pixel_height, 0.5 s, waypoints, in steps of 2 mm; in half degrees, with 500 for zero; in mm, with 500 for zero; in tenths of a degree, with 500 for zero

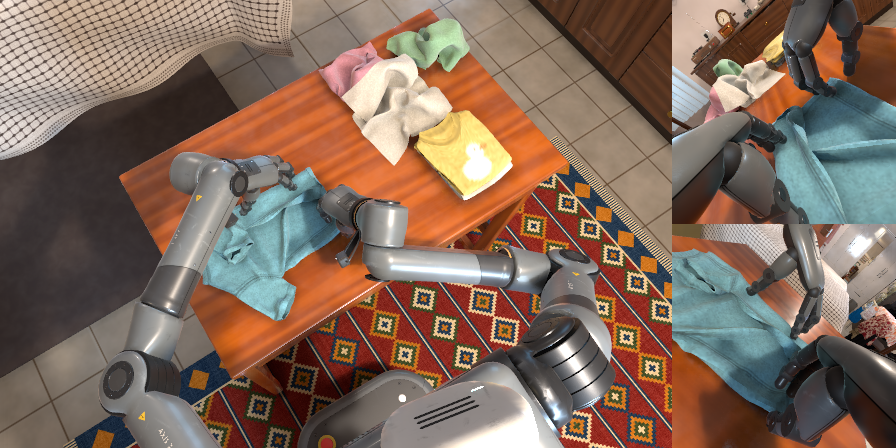R -6 1045 404, 0 100 1, -64 -1 77, 26, tips 17 26 123, 25 68 124, 6 68 124, -15 68 121. L -152 1043 465, 0 100 0, -82 0 -57, 96, tips 17 11 122, 29 -103 125, 6 -105 125, -18 -105 121. Base. Camera 1834, -1 93 36, 100 1 0

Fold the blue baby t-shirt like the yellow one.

R337222394500499500500t500501500i500499500m500499500r500500500 L267196392500500500499t500500500i500498500m500500500r500500500
